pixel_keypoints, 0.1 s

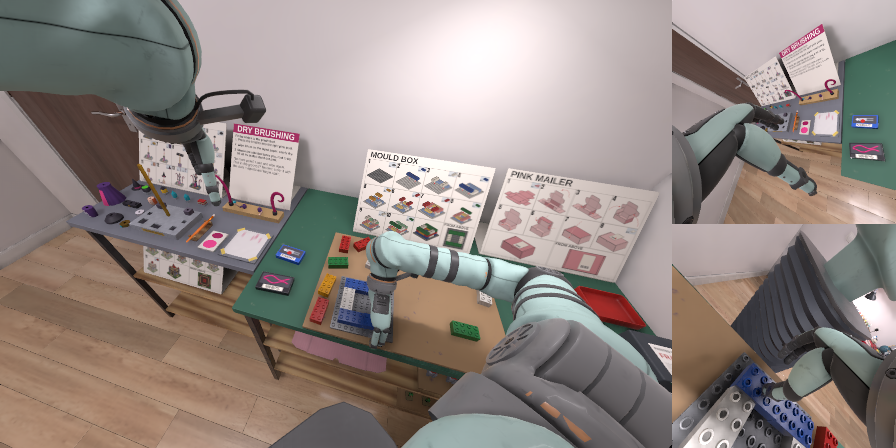R 97 255 537, -6 74 67, -18 65 -73, 41, tips 13 13 105, 18 66 105, 4 66 106. L -196 -65 347, -6 74 67, 52 60 -61, 81, tips 13 10 103, 18 -89 104, 3 -90 105. Base. Camera 594, 5 -74 -67

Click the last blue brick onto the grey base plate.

R549623513539640510538678511t500500500i500500500m500500500 L341306499 B500500500
